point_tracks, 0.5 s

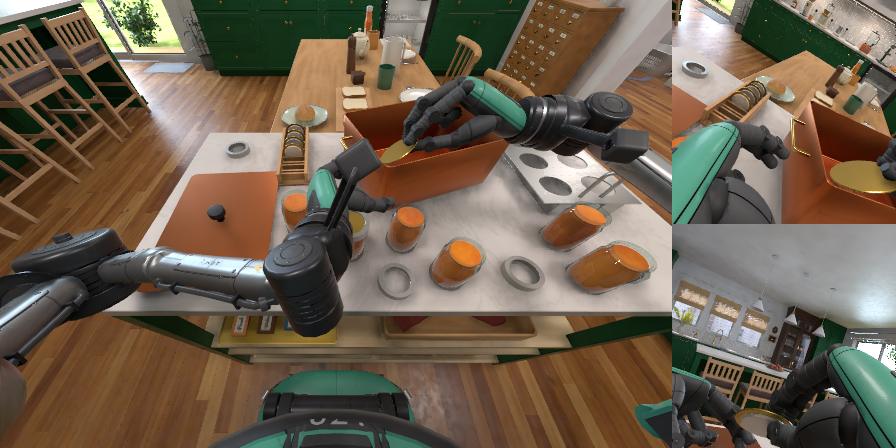R 114 -123 327, -82 39 42, -55 -72 -42, 0, tips 15 39 124, 25 53 126, 7 54 125, -10 43 55, -22 42 51. L 48 -61 360, 69 -19 70, 64 60 -47, 78, tips 15 0 124, 24 -94 125, 7 -93 126, -10 -40 66, -21 -39 60. Base. Head 0 43. Camera 417, 0 -61 -79
0: (507.2, 86.1, 0.277)
1: (416.1, 144.9, 0.331)
2: (410.5, 132.8, 0.323)
3: (0.015, 0.039, 0.124)
4: (0.025, 0.053, 0.126)
5: (0.007, 0.054, 0.125)
6: (-0.010, 0.043, 0.055)
7: (-0.022, 0.042, 0.051)
10: (307.0, 192.3, 0.277)
11: (388.1, 202.4, 0.337)
12: (344.8, 170.2, 0.384)
13: (0.015, 0.000, 0.124)
14: (0.024, -0.094, 0.125)
15: (0.007, -0.093, 0.126)
16: (-0.010, -0.040, 0.066)
17: (-0.021, -0.039, 0.060)
base: (0.000, 0.000, 0.000)
head: (0.002, 0.752)

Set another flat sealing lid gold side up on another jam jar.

0: (535.3, 158.4, 0.298)
1: (441.7, 191.2, 0.371)
2: (437.9, 182.5, 0.361)
3: (0.017, 0.054, 0.118)
4: (0.022, 0.045, 0.122)
5: (0.005, 0.047, 0.121)
6: (-0.010, 0.042, 0.055)
10: (306.9, 192.3, 0.277)
11: (388.0, 202.3, 0.337)
12: (344.6, 170.2, 0.384)
14: (0.024, -0.094, 0.126)
17: (-0.021, -0.039, 0.059)
